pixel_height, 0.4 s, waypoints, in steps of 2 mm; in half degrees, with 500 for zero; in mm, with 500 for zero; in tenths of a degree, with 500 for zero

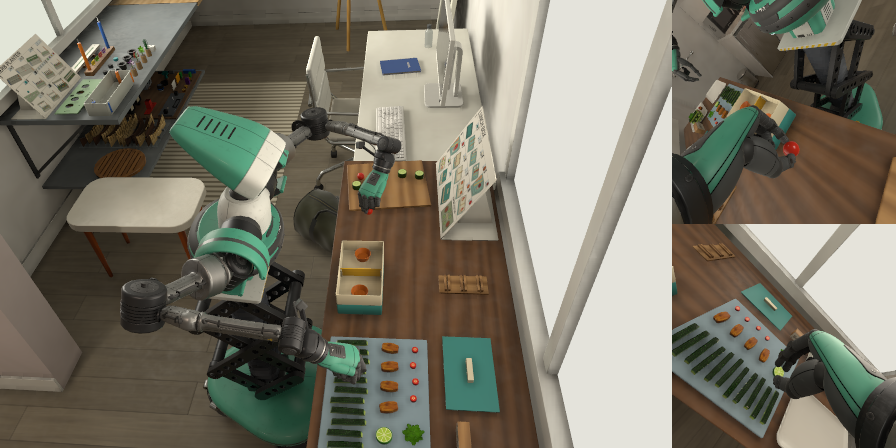R -56 1157 699, 0 100 0, 100 0 9, 11, tips 15 33 125, 24 60 125, 6 60 125, -10 40 66, -21 39 60. L 25 1221 1355, 0 100 1, 60 -1 80, 9, tips 15 -29 124, 15 -63 126, 7 -43 70, -10 -41 62, -21 -40 56. Base. Camera 2214, -5 69 72, 100 7 0

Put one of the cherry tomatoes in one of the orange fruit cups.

R345373528500500500501t500500500r500500500l500500499 L361234502499542500491t500495499i500505499m499500500r500500500l501501500 B500500500
